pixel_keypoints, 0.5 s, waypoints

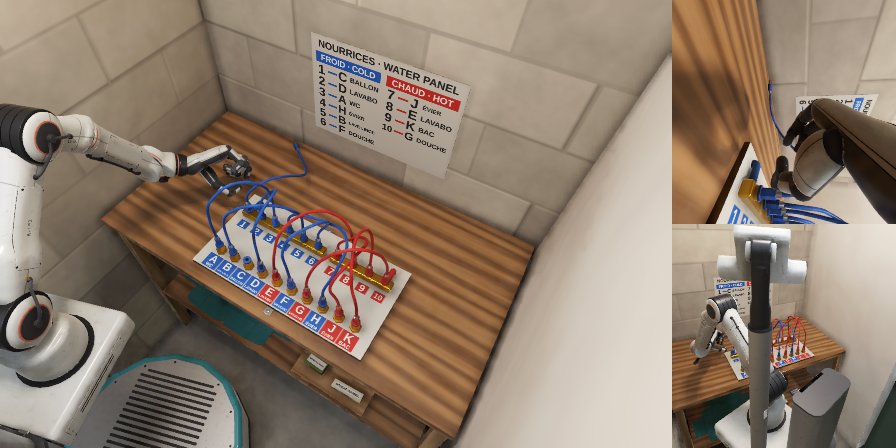R -285 -127 1379, 74 58 35, 46 -81 36, 10, tips 24 44 154, 25 90 157, 9 61 104, -14 58 89, -30 56 83. Base. Camera 1124, 0 -59 -80

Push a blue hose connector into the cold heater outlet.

R417368506434410541438404535t500500500i500499500m500500501r500500504l500500501 B500500500
